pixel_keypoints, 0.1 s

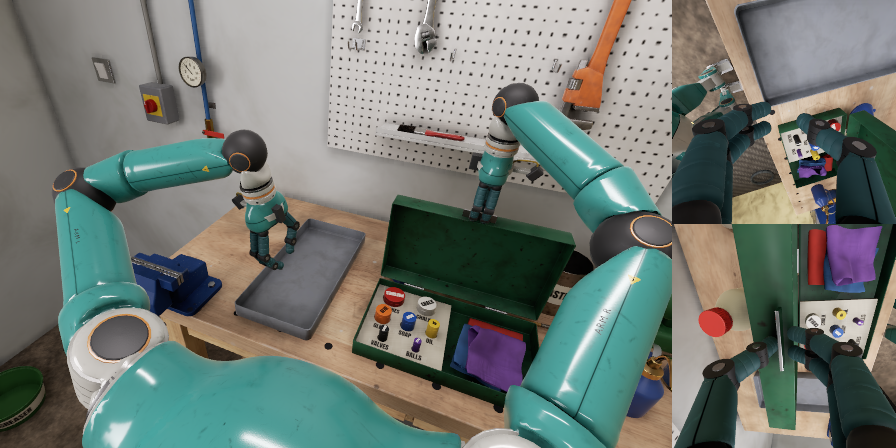R 309 -24 758, -1 78 63, -37 58 -72, 8, tips 0 -14 146, 12 12 147, -12 11 146. L -111 62 724, 16 77 62, 58 -58 57, 26, tips 0 22 145, 12 -21 147, -12 -21 146. Base. Camera 665, 5 -83 -55

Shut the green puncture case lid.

R658410492642479491641488497t500501500i500500500m500500500 L429474500t500500500i500499500m500499500 B500500500
